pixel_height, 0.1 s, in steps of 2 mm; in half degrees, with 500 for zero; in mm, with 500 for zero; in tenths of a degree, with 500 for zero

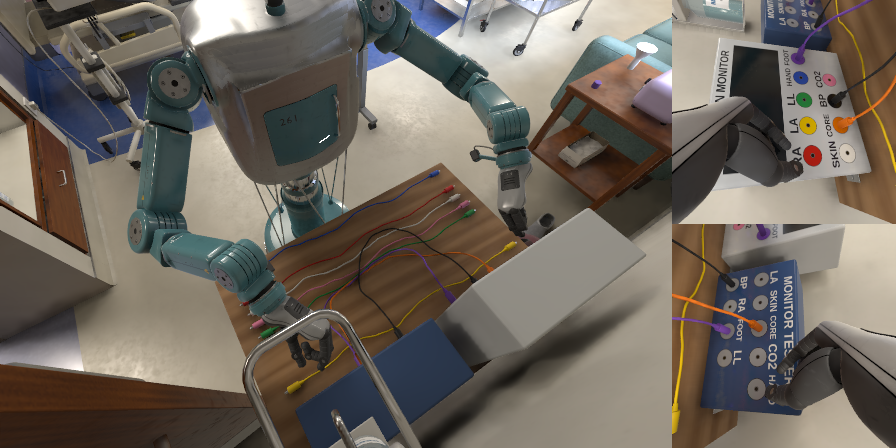R -64 610 68, 2 78 -63, 97 -17 -18, 10, tips 15 29 125, 15 65 126, 6 43 74. L 393 609 344, 54 75 -39, 44 15 89, 10, tips 15 -29 124, 15 -65 126, 6 -43 74. Base. Camera 1582, -3 86 51, 100 3 0

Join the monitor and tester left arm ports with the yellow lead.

R302366486508517498499t500500500i500500500m500500500 L525223487502484508501t500500500i500501500m500500500
